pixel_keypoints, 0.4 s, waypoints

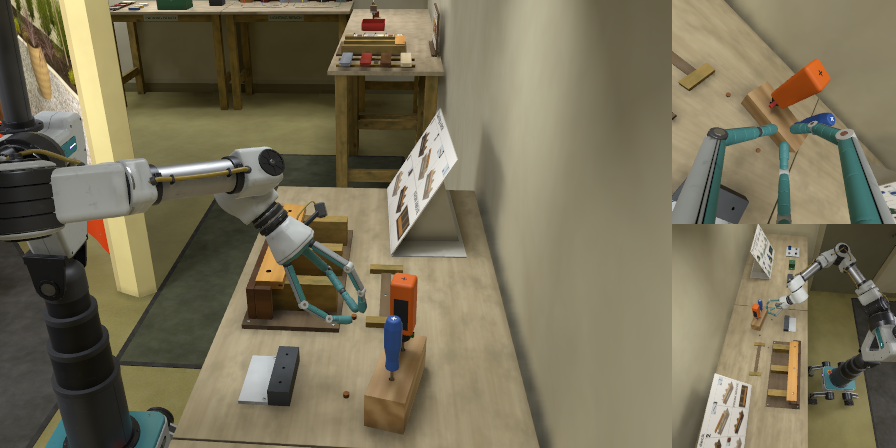R 32 153 1124, 66 74 15, -2 21 -98, 22, tips 0 -18 198, 15 9 198, -15 9 198. Base. Camera 815, -2 -89 -45

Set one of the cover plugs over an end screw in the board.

R482584487506663503517673501t500499501i501500501m499500501 B500500500
